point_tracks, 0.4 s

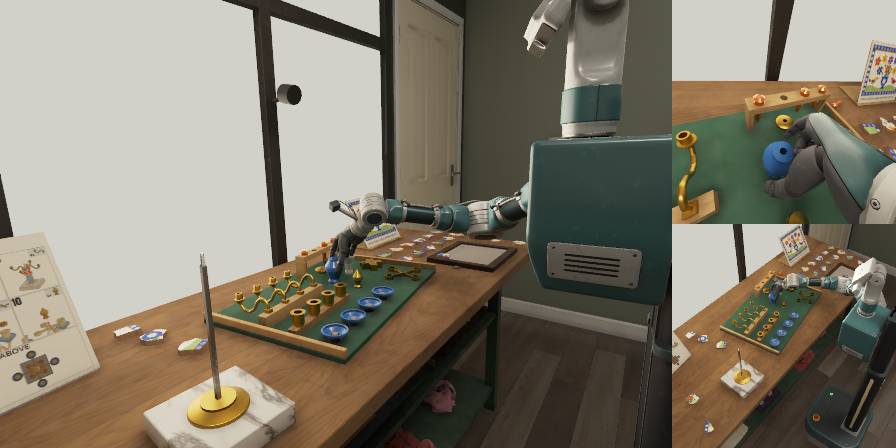R -4 120 1117, -34 94 9, -24 -17 95, 49, tips 15 3 124, 15 91 125, 6 44 75, -10 40 66, -21 39 60. Base. Camera 399, -4 -98 -19
0: (347.2, 225.5, 1.107)
1: (336.5, 266.0, 1.084)
2: (331.0, 259.7, 1.150)
3: (0.015, 0.003, 0.124)
4: (0.015, 0.091, 0.125)
5: (0.006, 0.044, 0.075)
6: (-0.010, 0.040, 0.066)
7: (-0.021, 0.039, 0.060)
base: (0.000, 0.000, 0.000)

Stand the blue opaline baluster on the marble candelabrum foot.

0: (347.4, 227.3, 1.108)
1: (336.7, 267.8, 1.085)
2: (331.2, 261.3, 1.151)
5: (0.007, 0.044, 0.075)
6: (-0.010, 0.041, 0.066)
7: (-0.020, 0.039, 0.060)
